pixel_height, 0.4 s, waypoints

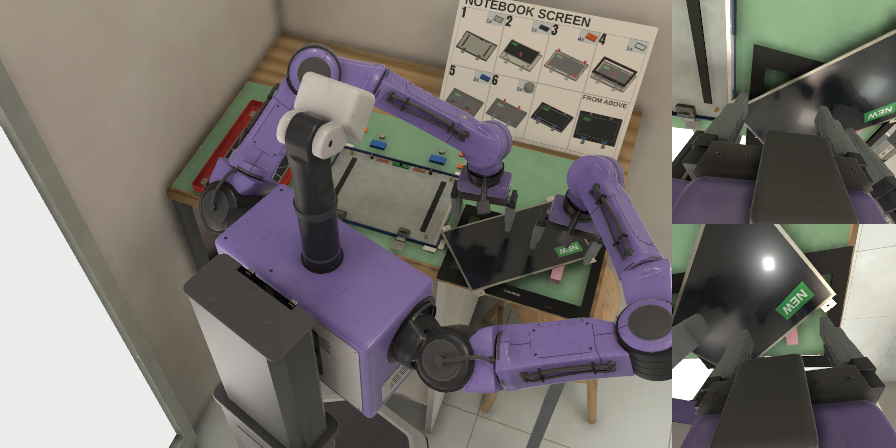R 372 1164 852, -9 100 3, 94 10 -34, 94. L 231 1166 935, 7 100 -3, 94 -7 -34, 94. Base. Camera 1228, -5 78 62, 100 6 0

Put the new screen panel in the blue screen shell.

R542262065501556502500 L501206063499557499500 B500500500
